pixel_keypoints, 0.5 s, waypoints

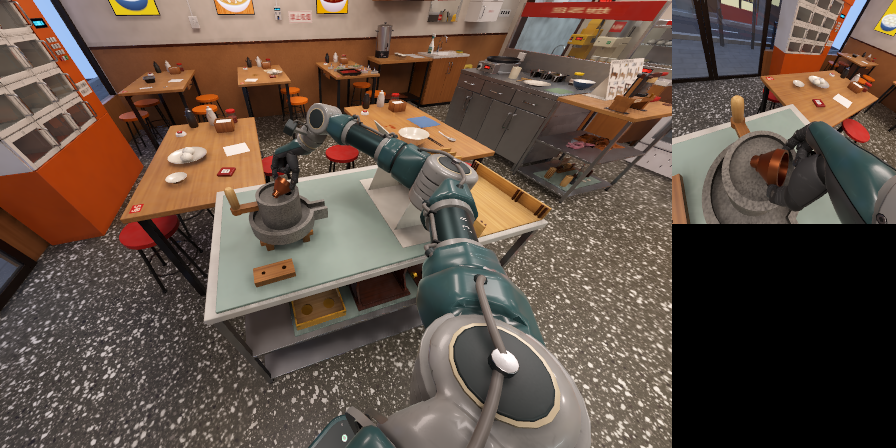R -158 -128 680, -19 87 46, -81 -40 42, 32, tips 15 14 124, 16 77 125, 6 44 71, -10 40 63, -21 39 57. Base. Head -42 44. Camera 1391, 0 -72 -70

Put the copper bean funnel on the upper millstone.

R444353422451421454442416446t501519497i502481497m500500494r500500495l501501497 B500500500
